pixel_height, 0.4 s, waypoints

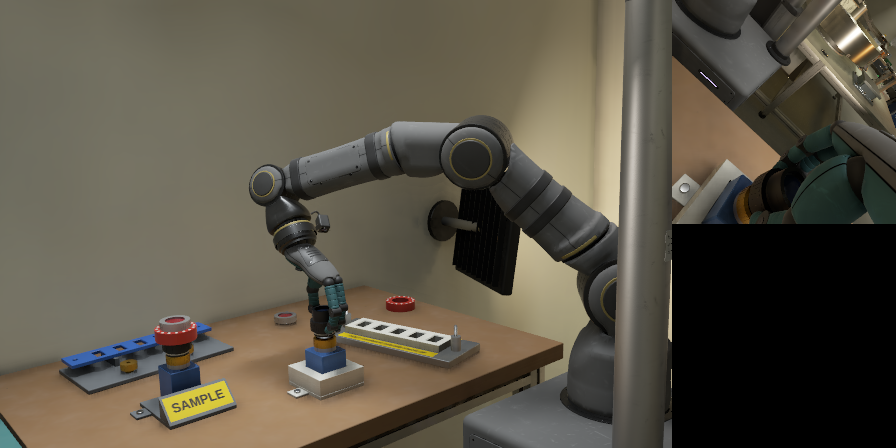R -28 330 1015, 0 100 0, 55 0 -84, 33, tips 13 16 104, 18 61 105, 3 62 106. Base. Camera 428, -1 18 98, 100 4 0

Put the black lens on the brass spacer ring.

R325324093500535500486t502520495i500488497m500492498 B500500499
